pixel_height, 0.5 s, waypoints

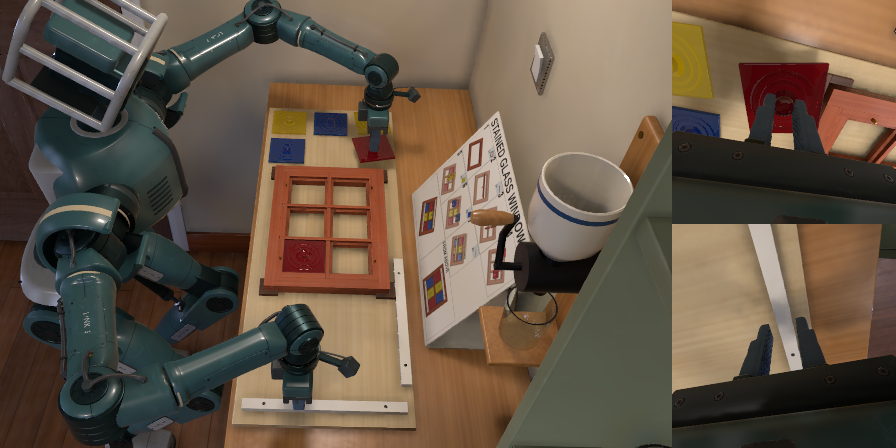R -23 1053 544, 0 100 0, -1 0 -100, 28. L 134 1050 1214, 0 100 0, -1 0 -100, 20. Base. Camera 1118, 3 74 67, 100 -4 0

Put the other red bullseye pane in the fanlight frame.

R298393065 L361157090500515500480 B500500500
